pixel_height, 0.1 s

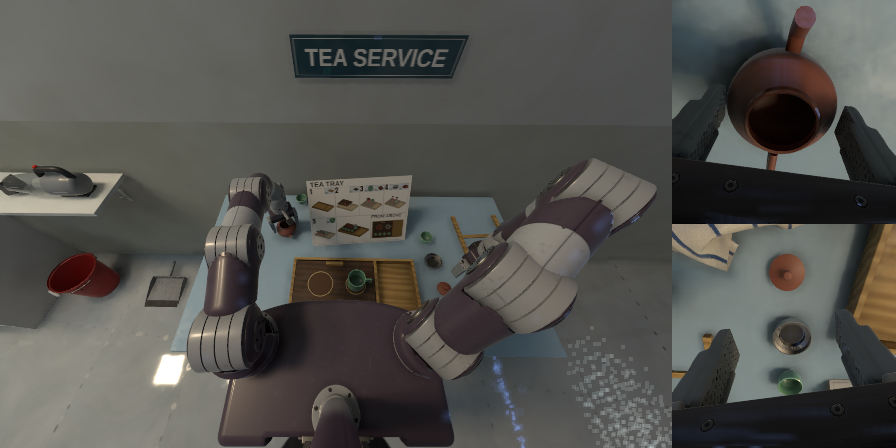R 440 711 280, 0 100 0, -96 0 -29, 83. L -230 856 547, 0 100 -1, -90 -1 -44, 94. Base. Head 0 57. Camera 908, 0 84 54, 100 0 0

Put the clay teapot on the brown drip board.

R467268198 L285226029501500500500 B500500500
